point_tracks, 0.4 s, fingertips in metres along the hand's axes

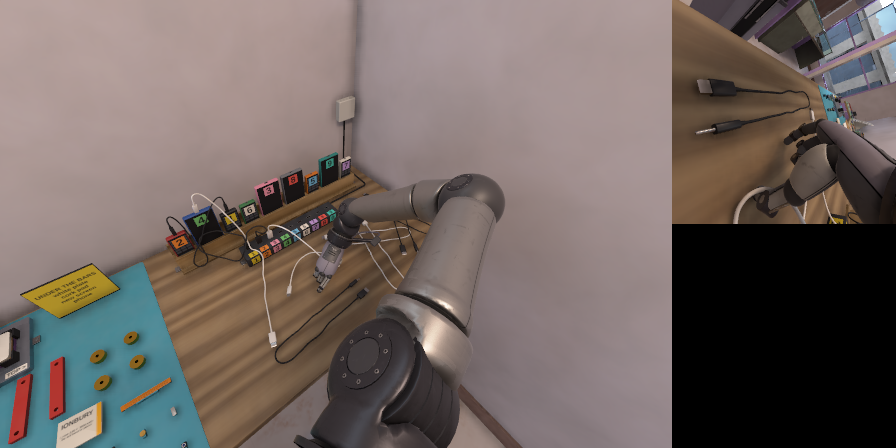R -26 146 732, -20 60 77, -43 65 -62, 43, tips 13 1 101, 12 77 102, 6 36 62, -8 34 55. Base. Head -63 46. Camera 1493, 0 -69 -72
0: (334.1, 254.5, 0.639)
1: (330.4, 268.7, 0.751)
2: (319.8, 286.9, 0.712)
3 thumb: (0.013, 0.001, 0.101)
4 index: (0.012, 0.077, 0.102)
5 middle: (0.006, 0.036, 0.062)
6 ring: (-0.008, 0.034, 0.055)
base: (0.000, 0.000, 0.000)
head: (-1.102, 0.809)

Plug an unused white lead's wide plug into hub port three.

0: (328.9, 249.8, 0.616)
1: (325.0, 265.6, 0.728)
2: (315.9, 285.7, 0.686)
3 thumb: (0.011, 0.000, 0.101)
4 index: (0.013, 0.078, 0.102)
6 ring: (-0.009, 0.034, 0.055)
